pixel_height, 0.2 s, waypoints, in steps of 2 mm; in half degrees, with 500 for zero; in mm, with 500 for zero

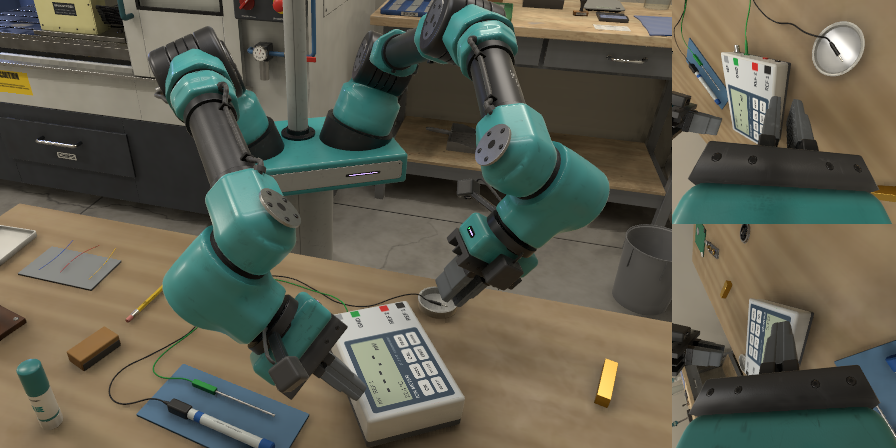R 18 476 412, 75 64 -17, -62 58 -53, 0. L 159 466 563, -55 83 4, 83 54 17, 12. Camera 1411, 0 54 84, 100 -1 0

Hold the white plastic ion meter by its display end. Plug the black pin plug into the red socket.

R348382467500500500500 L450284472487526501500
